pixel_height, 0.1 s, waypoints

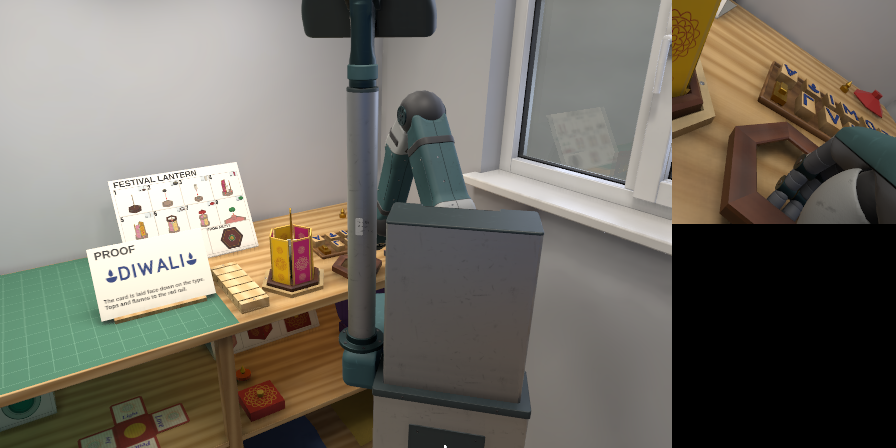R 63 705 1401, -10 99 2, -20 -4 98, 20, tips 16 28 124, 21 63 125, 4 63 125. Base. Camera 729, -1 37 93, 100 1 0

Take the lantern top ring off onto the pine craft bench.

R360273016500500500486t501510498i499494498m500497499 B500500500
